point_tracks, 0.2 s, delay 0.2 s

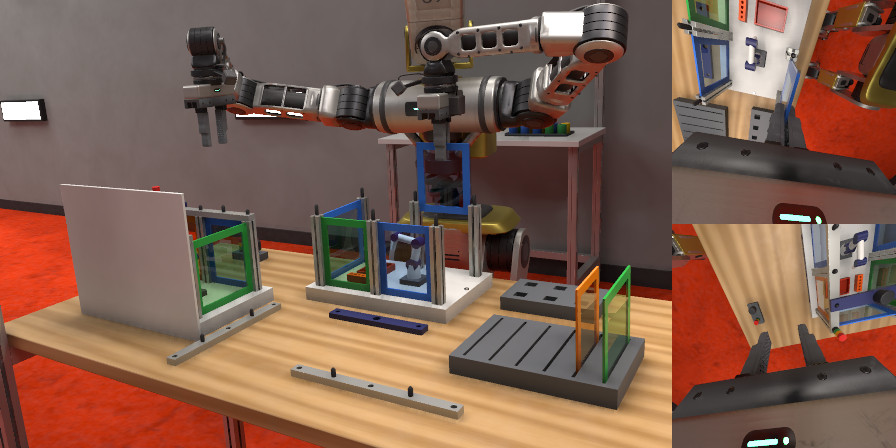R -268 -186 1499, 7 97 24, -56 23 -79, 39. L 211 -139 1347, 7 97 24, 56 -24 80, 2. Base. Camera 477, -7 -97 -24
0: (207.5, 83.2, 1.470)
1: (222.9, 136.8, 1.522)
2: (204.1, 140.4, 1.475)
10: (439.4, 91.6, 1.318)
11: (443.7, 152.1, 1.356)
12: (438.8, 153.8, 1.338)
base: (0.000, 0.000, 0.000)

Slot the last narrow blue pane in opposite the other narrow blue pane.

0: (207.5, 83.3, 1.470)
1: (222.9, 136.9, 1.522)
2: (204.1, 140.5, 1.475)
10: (440.3, 123.5, 1.333)
11: (444.3, 182.6, 1.370)
12: (440.0, 184.5, 1.353)
base: (0.000, 0.000, 0.001)
